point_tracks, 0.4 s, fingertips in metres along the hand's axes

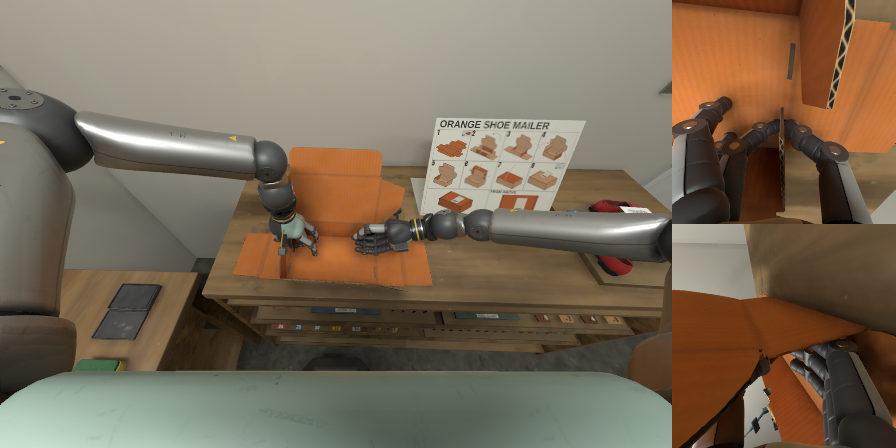R 67 46 651, -92 19 33, 38 58 72, 9, tips 0 -14 145, 23 13 147, 0 13 147, -23 13 147. L -128 61 674, 0 57 82, -100 -4 3, 0, tips 0 8 145, 23 -66 148, 0 -9 147, -23 -65 147. Base. Head 0 53. Camera 595, 0 -60 -80
0: (400.3, 231.5, 0.611)
1: (356.6, 236.1, 0.641)
2: (359.7, 241.4, 0.662)
3 thumb: (0.000, -0.014, 0.145)
4 index: (0.023, 0.013, 0.147)
5 middle: (0.000, 0.013, 0.147)
6 ring: (-0.023, 0.013, 0.147)
10: (285.1, 220.3, 0.575)
11: (289.1, 243.1, 0.674)
12: (295.7, 243.5, 0.673)
13 thumb: (0.000, 0.008, 0.145)
14 index: (0.023, -0.066, 0.148)
15 middle: (0.000, -0.009, 0.147)
16 ring: (-0.023, -0.065, 0.147)
base: (0.000, 0.000, 0.000)
head: (0.001, 0.921)

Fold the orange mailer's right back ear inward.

0: (402.2, 231.9, 0.611)
1: (358.4, 236.5, 0.640)
2: (361.5, 241.8, 0.662)
3 thumb: (0.000, -0.015, 0.145)
4 index: (0.023, 0.013, 0.146)
10: (286.0, 223.0, 0.584)
11: (289.7, 245.1, 0.683)
12: (296.2, 245.4, 0.683)
13 thumb: (0.000, 0.003, 0.144)
14 index: (0.023, -0.059, 0.150)
15 middle: (0.000, 0.000, 0.143)
